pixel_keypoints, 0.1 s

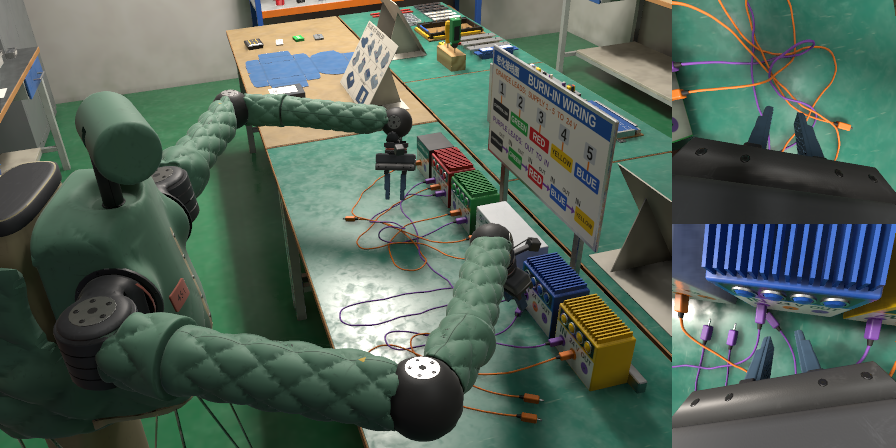R 406 172 1487, 41 63 66, 55 41 -73, 31. L 170 -82 1895, -1 99 12, -98 -4 21, 31. Camera 1024, -7 -85 -52

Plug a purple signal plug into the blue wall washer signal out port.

R664566500 L558394500545455503561458499
